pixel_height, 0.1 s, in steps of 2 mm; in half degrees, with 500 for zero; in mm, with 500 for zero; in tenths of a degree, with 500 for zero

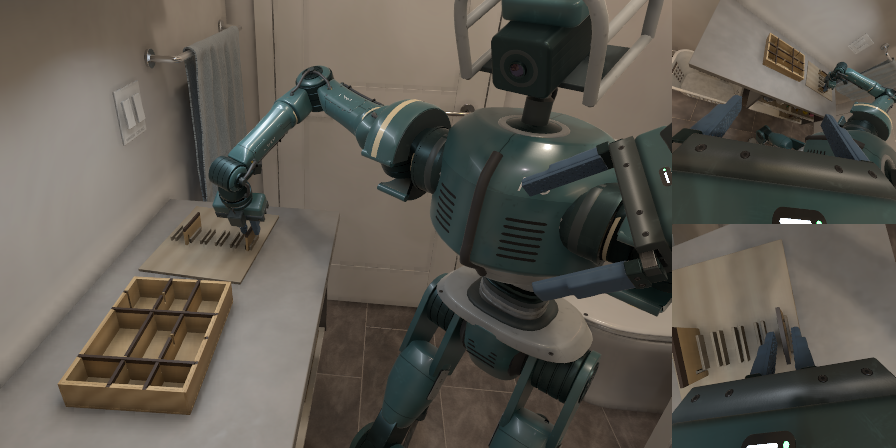R -189 587 992, 9 88 46, 98 -1 -17, 21. L 201 225 386, -72 59 37, 14 -41 90, 110. Base. Camera 1502, 1 50 87, 100 -3 0

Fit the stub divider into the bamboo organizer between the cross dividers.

R250232451500500500500 L542231638 B500500500
